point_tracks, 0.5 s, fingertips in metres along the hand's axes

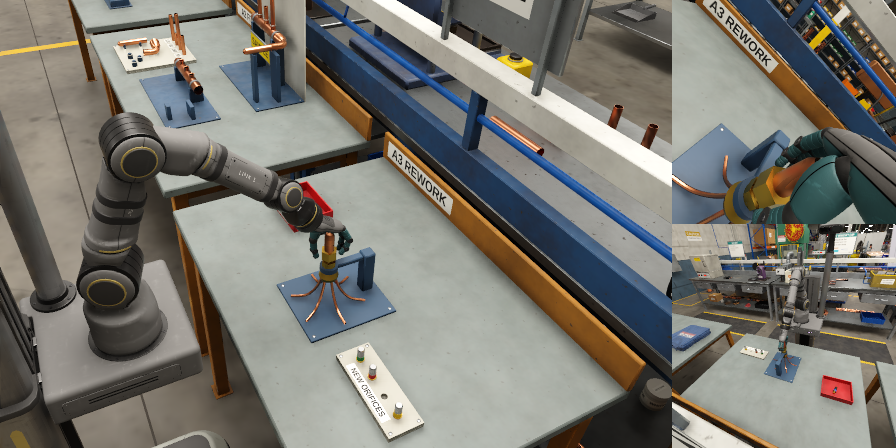R -17 60 1303, -4 78 63, 93 -21 31, 44, tips 13 11 104, 20 68 105, 5 67 105. Base. Camera 1024, 3 -78 -63
0: (329.0, 206.8, 1.228)
1: (313.8, 253.3, 1.293)
2: (340.6, 247.0, 1.313)
3 thumb: (0.013, 0.011, 0.104)
4 index: (0.020, 0.068, 0.105)
5 middle: (0.005, 0.067, 0.105)
base: (0.000, 0.000, 0.000)

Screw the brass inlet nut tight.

0: (329.3, 206.5, 1.227)
1: (322.1, 258.5, 1.280)
2: (333.5, 241.1, 1.326)
